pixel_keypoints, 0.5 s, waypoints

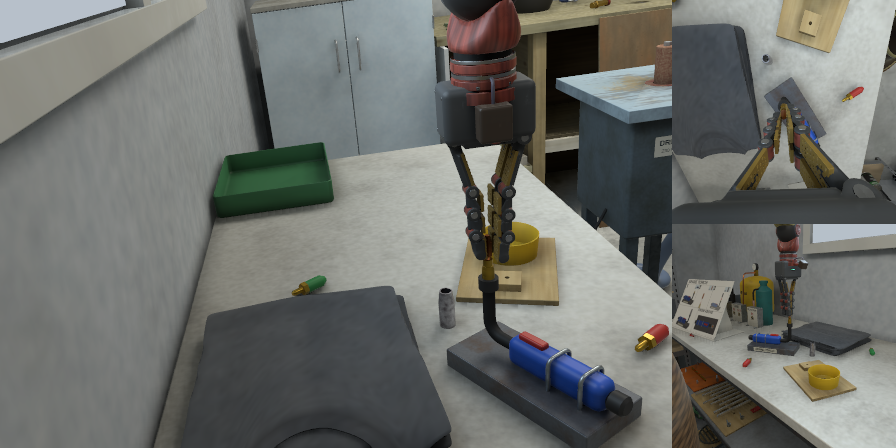R 170 19 698, 13 91 40, 99 -13 -2, 7. Camera 1264, -12 -91 -40

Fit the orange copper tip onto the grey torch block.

R640372508638521519649530496
